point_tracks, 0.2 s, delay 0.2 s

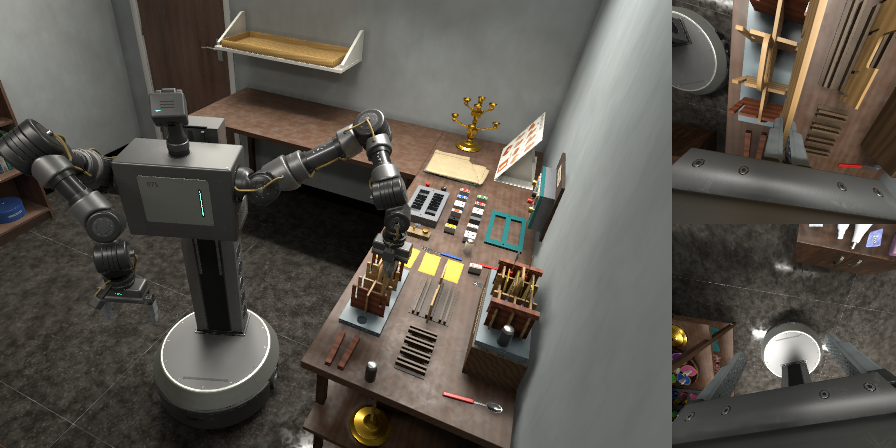R -548 246 1146, -6 81 58, -100 -7 0, 110. L 160 149 1311, -6 81 58, 91 28 -30, 5. Base. Camera 1063, 6 -81 -58
0: (120.7, 282.2, 1.076)
1: (155.3, 316.4, 1.146)
2: (106.9, 313.0, 1.146)
10: (392.4, 240.8, 1.241)
11: (391.0, 272.8, 1.307)
12: (383.2, 270.3, 1.315)
base: (0.000, 0.000, 0.000)

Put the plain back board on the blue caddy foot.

0: (120.6, 282.2, 1.076)
1: (155.3, 316.3, 1.146)
2: (106.9, 313.0, 1.146)
10: (391.7, 242.8, 1.245)
11: (389.5, 274.3, 1.312)
12: (383.3, 272.2, 1.318)
